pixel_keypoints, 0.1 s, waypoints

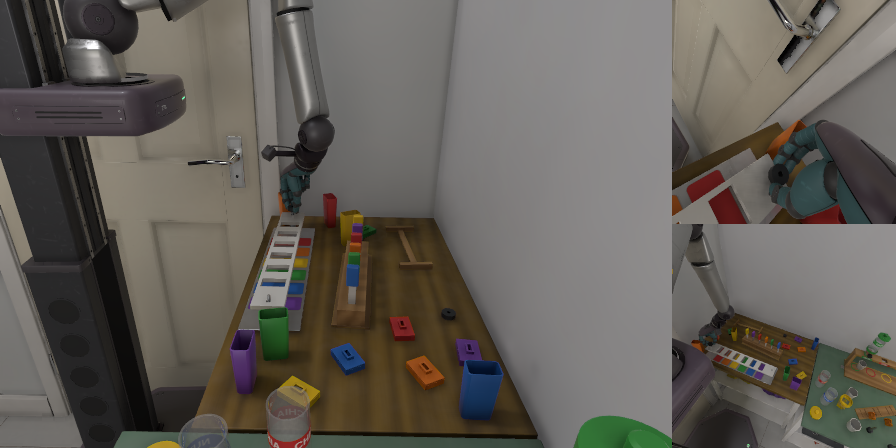R -109 -45 1085, -1 91 41, -46 -37 81, 18, tips 15 31 124, 24 64 125, 6 63 125, -10 43 56, -22 41 51. Camera 493, 1 -91 -42

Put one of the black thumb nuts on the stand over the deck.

R455404500459474506455469494t501513496i499492497m499493497r500499501l501500500
